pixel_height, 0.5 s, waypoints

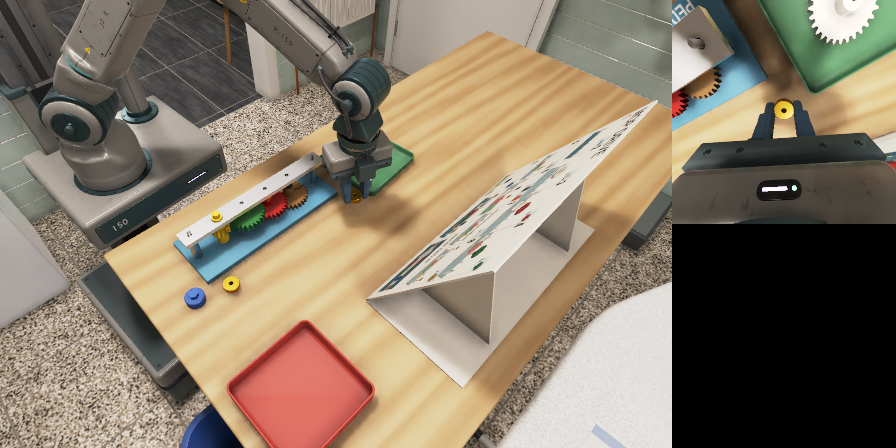R 44 578 537, 1 100 1, 93 -2 36, 25. Base. Camera 617, 1 78 63, 100 -1 0

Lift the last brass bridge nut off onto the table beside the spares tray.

R353200017500500500475 B500500500
